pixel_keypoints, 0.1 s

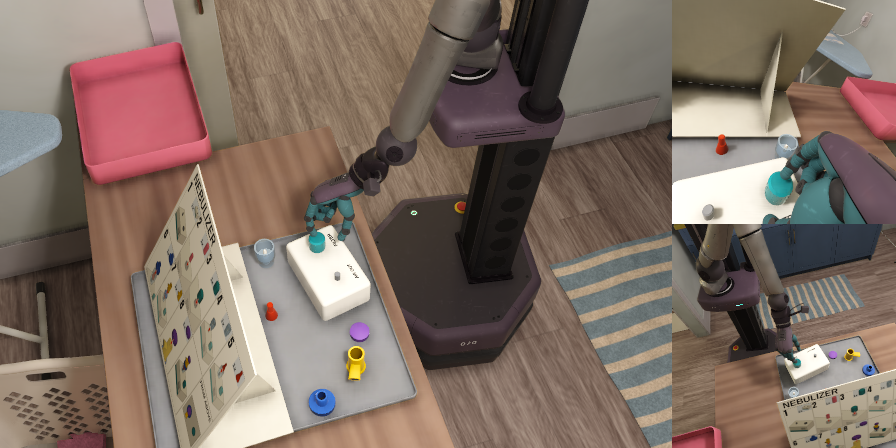R -17 18 1491, -7 84 54, -98 -16 11, 25, tips 15 19 124, 15 75 125, 6 44 74, -10 40 66, -21 39 60. Base. Camera 1345, -1 -59 -81

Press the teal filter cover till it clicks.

R498432509505516502481511502t500500500i500499500m500500500r500500500l500500500 B500500500
